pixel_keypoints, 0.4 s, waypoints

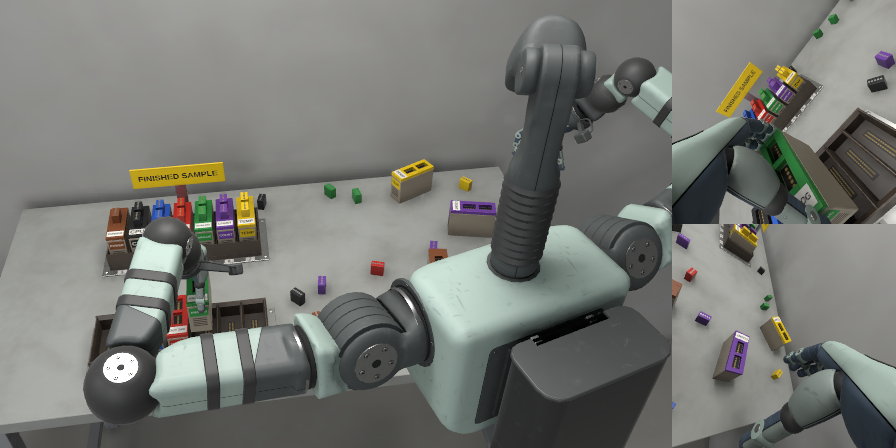R 421 -138 1407, 1 77 64, -80 -38 47, 81, tips 13 -10 103, 18 89 104, 3 90 105, -11 90 102. L -241 110 1208, 0 76 65, 15 64 -75, 81, tips 13 15 101, 18 -94 101, 4 -93 104, -10 -93 101. Base. Camera 1873, 0 -77 -64

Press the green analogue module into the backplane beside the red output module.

R711325500 L355526514366630513367571512t497477504i500518505m501515502r501510503 B500500500
